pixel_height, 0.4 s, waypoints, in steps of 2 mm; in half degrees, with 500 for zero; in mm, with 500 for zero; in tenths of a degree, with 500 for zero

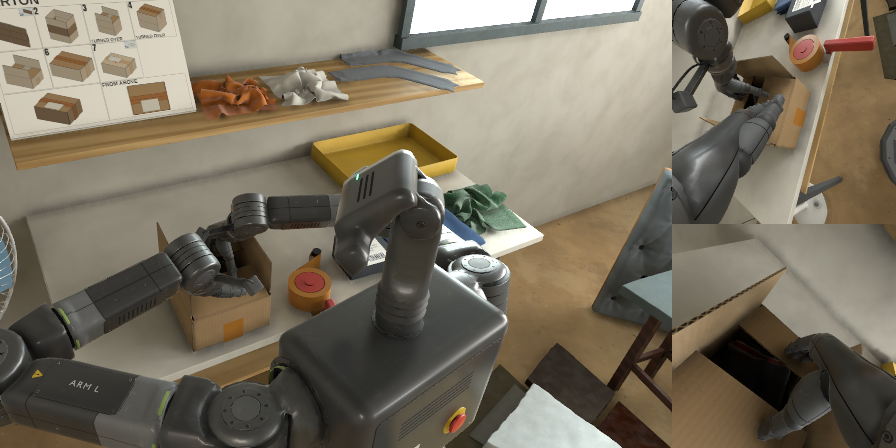R -177 876 989, 1 100 -2, -62 2 79, 96, tips 14 -11 123, 21 106 124, 4 106 125, -13 107 121, -28 104 102. L -156 810 747, -11 98 -13, -17 -15 -97, 28, tips 55 -104 74, 26 -141 100, 4 -154 102, -18 -145 97, -40 -122 87. Base. Camera 1805, 6 60 80, 99 -10 0

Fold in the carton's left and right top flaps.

R220266458501503500500t502500500i500501499m499499500r500500500l500500500 L182332497523505490501t499500500i501498497m500500500r500500500l500498497 B500500500
